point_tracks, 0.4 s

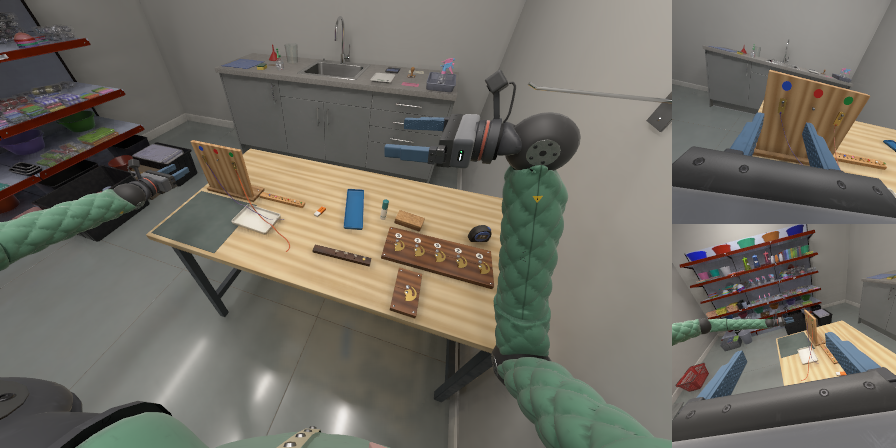R 122 -162 468, -88 -21 42, 45 -63 63, 110. L -611 -213 985, 34 -60 72, 94 24 -24, 55. Camera 754, 0 -71 -71
0: (473.3, 139.6, 0.417)
1: (390.0, 151.3, 0.427)
2: (410.2, 121.9, 0.509)
10: (151.2, 183.2, 0.898)
11: (185.5, 169.9, 0.976)
12: (170.4, 166.4, 0.994)

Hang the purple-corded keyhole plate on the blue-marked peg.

0: (472.8, 139.6, 0.417)
1: (389.6, 151.3, 0.427)
2: (409.8, 121.8, 0.509)
10: (148.5, 181.3, 0.889)
11: (184.0, 169.8, 0.971)
12: (168.9, 166.2, 0.989)
